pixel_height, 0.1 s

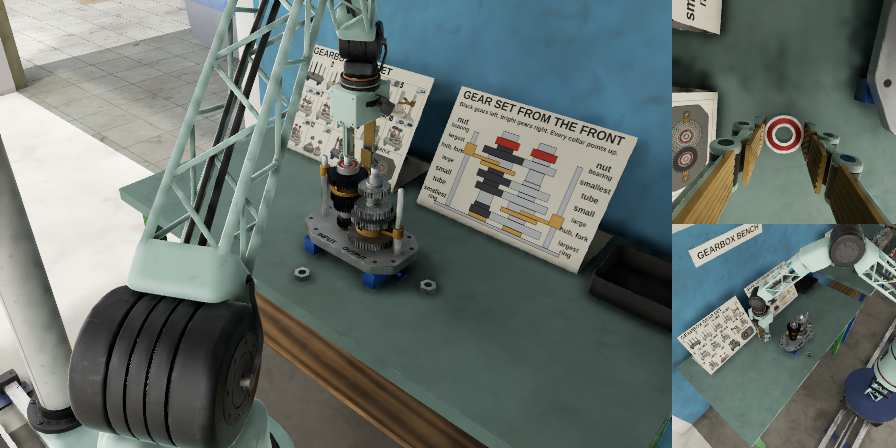R 56 726 1298, 0 100 1, -68 1 -73, 45. Camera 798, 0 55 83, 100 0 0

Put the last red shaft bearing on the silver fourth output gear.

R359161125499500500491
